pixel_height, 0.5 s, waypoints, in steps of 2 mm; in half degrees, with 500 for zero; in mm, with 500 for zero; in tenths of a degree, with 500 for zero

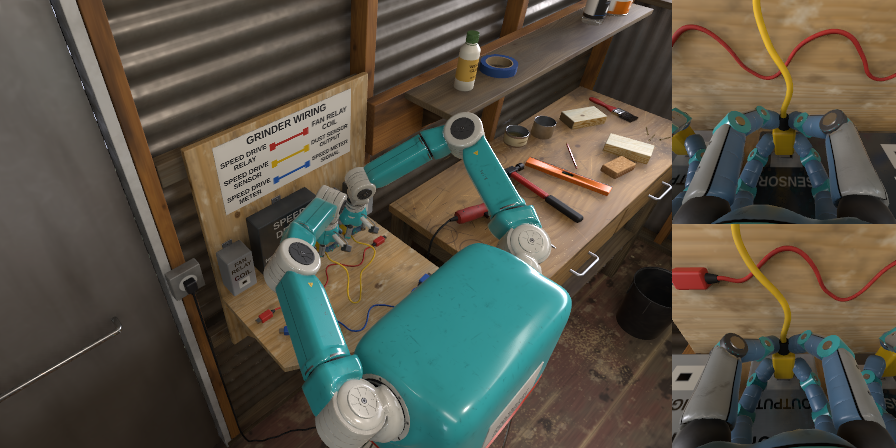R 27 1014 1046, -15 97 16, -99 -16 5, 19, tips 0 -13 121, 13 0 122, 0 19 122, -20 0 122. L -48 1014 977, -13 98 17, -7 16 -98, 19, tips 0 13 122, 13 0 122, 0 -19 122, -20 0 123. Base. Camera 1964, 0 68 73, 100 1 0

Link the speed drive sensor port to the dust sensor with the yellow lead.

R345231475500500500485t500513493i479502488m498476486r525502486 L321249475500499502485t499486492i479500487m498525486r526500485 B500500500
